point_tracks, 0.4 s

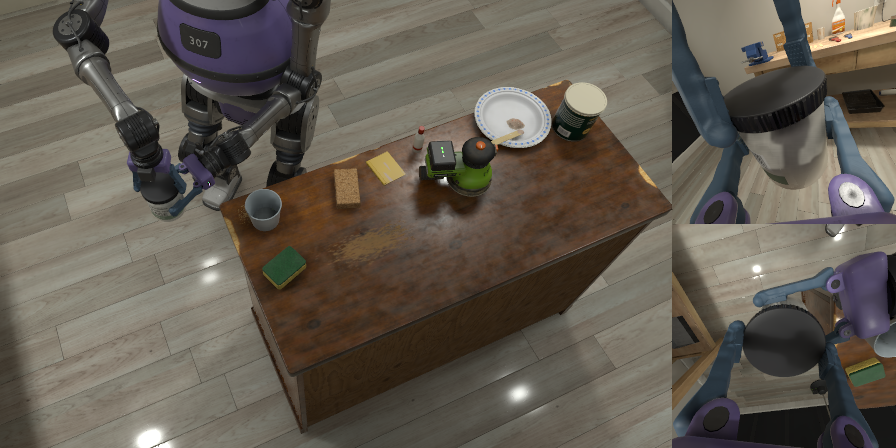R -417 -91 1467, -3 49 87, 100 5 0, 90. L -419 -68 1506, -77 59 -24, -63 -69 36, 88. Camera 1414, 2 -49 -87
0: (146.7, 155.0, 1.362)
1: (135.6, 183.4, 1.467)
2: (182.1, 185.6, 1.467)
10: (203.3, 167.2, 1.535)
11: (150.9, 180.2, 1.526)
12: (174.6, 210.1, 1.486)

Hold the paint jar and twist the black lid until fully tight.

0: (146.7, 154.8, 1.362)
1: (137.6, 183.3, 1.466)
2: (180.0, 185.3, 1.467)
10: (203.4, 166.7, 1.535)
11: (152.0, 181.0, 1.524)
12: (173.5, 208.1, 1.488)
